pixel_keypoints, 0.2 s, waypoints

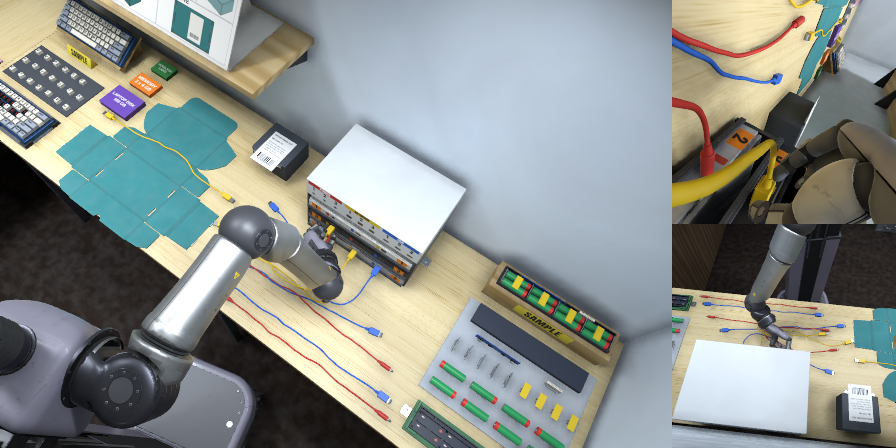R -24 23 1160, 45 -39 80, -83 -51 22, 12, tips 13 22 105, 13 56 106, 5 36 61, -8 34 54. Base. Camera 1130, 5 -45 -89

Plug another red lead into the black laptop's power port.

R463543482492516484484508483t500500500i500500500m500500501r500500501 B500500500
